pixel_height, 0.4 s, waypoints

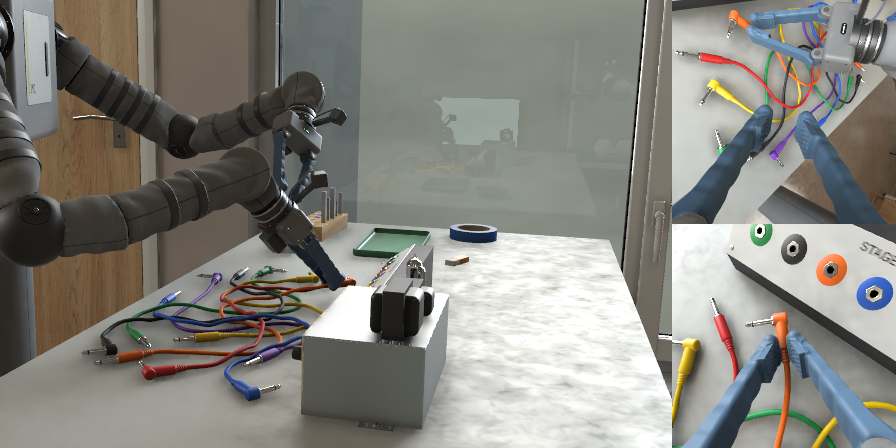R 1 351 1365, 57 75 34, 52 -1 -85, 7. L -85 223 1506, -9 70 -71, -64 -58 -50, 25. Camera 388, 0 18 98, 100 -2 0

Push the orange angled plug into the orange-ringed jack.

R321254082491479483493 L318216131498497501500
